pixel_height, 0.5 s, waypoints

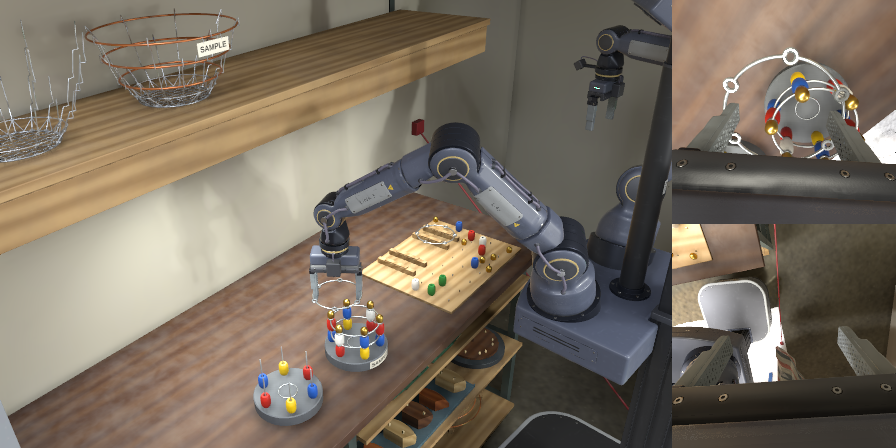R 722 615 1657, 0 100 0, 73 0 69, 110. L -34 849 1192, 0 100 0, 99 0 -11, 91. Base. Camera 993, -2 48 87, 100 4 0

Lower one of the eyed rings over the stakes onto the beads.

R599119378500500500500 L306327135499477500503 B500500500
